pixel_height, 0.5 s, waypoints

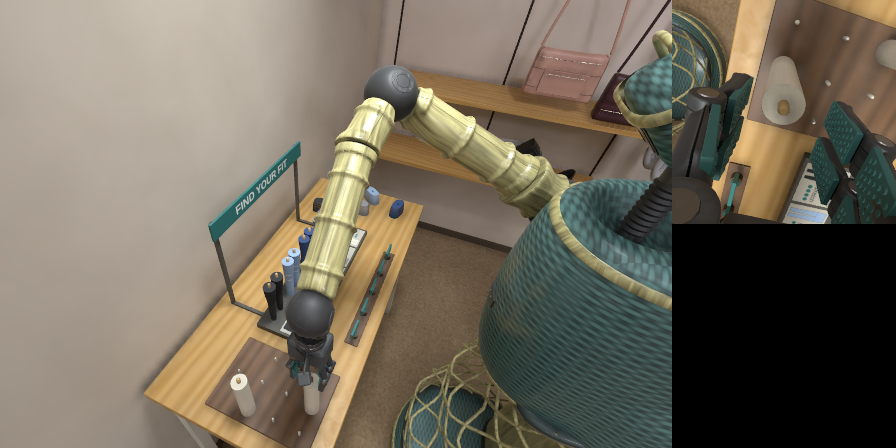R -28 758 348, -1 100 0, -92 0 39, 56. Camera 963, 2 67 74, 100 -4 0

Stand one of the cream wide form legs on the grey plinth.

R310380154
